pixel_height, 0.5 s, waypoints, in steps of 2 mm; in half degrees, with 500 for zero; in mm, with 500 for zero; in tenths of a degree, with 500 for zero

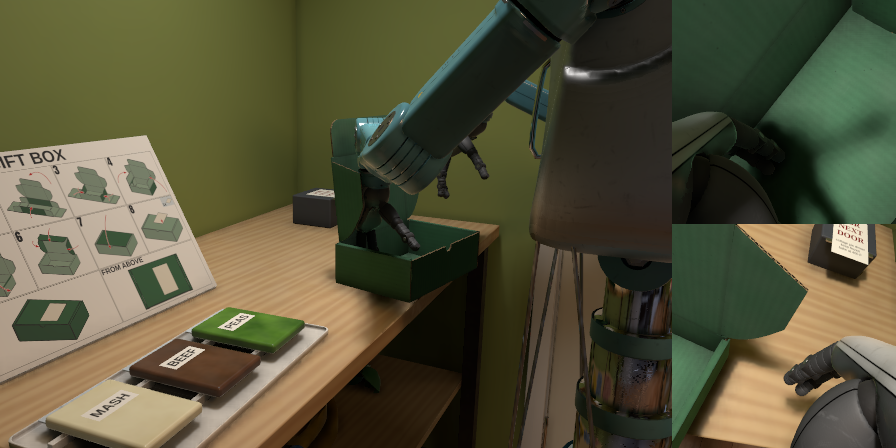R 266 230 1278, 14 88 -46, -58 45 68, 96, tips 15 -12 123, 21 106 124, 4 107 125. L 105 331 1070, 42 79 -44, 53 -61 -59, 96, tips 16 12 123, 21 -104 125, 4 -102 126. Base. Camera 1181, 0 24 97, 100 0 0

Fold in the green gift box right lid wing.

R461183475t500500500i501499500m500500500 L393263420499500499499t500500500i500497499m500492499 B500500500
